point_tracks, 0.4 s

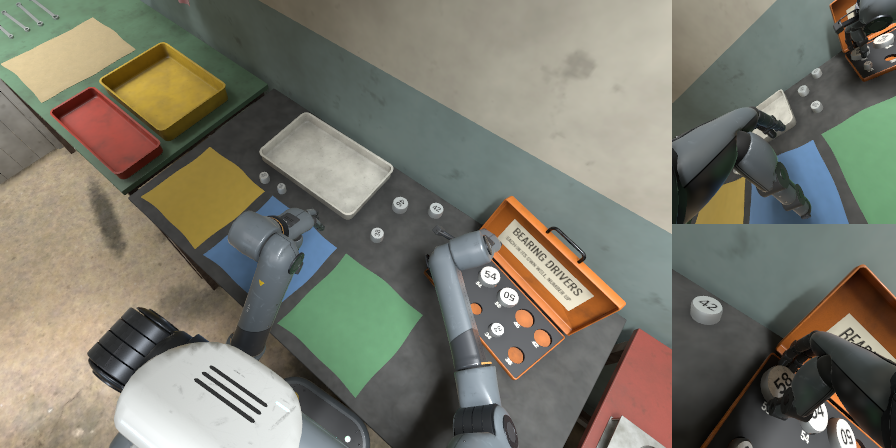R 363 81 1032, 1 48 87, 77 -56 30, 49, tips 16 13 124, 26 79 125, 6 80 125, -14 42 56. L -77 44 893, 0 48 88, -54 74 -41, 96, tips 17 13 122, 29 -106 123, 6 -107 125, -13 -40 67. Base. Camera 977, 0 -48 -88
0: (485.1, 232.3, 0.927)
1: (461.6, 260.5, 1.022)
2: (478.8, 245.6, 1.042)
3: (0.016, 0.013, 0.124)
4: (0.026, 0.079, 0.125)
5: (0.006, 0.080, 0.125)
6: (-0.014, 0.042, 0.056)
10: (297.6, 216.4, 0.788)
11: (287.2, 261.4, 0.869)
12: (316.0, 223.7, 0.916)
13: (0.017, 0.013, 0.122)
14: (0.029, -0.106, 0.123)
15: (0.006, -0.107, 0.125)
16: (-0.013, -0.040, 0.067)
base: (0.000, 0.000, 0.000)

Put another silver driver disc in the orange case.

0: (485.1, 232.2, 0.927)
1: (460.0, 261.8, 1.020)
2: (480.2, 244.3, 1.044)
3: (0.016, 0.008, 0.124)
4: (0.028, 0.085, 0.125)
5: (0.006, 0.086, 0.124)
6: (-0.014, 0.041, 0.061)
10: (297.6, 216.4, 0.788)
11: (287.2, 261.4, 0.869)
12: (316.0, 223.6, 0.916)
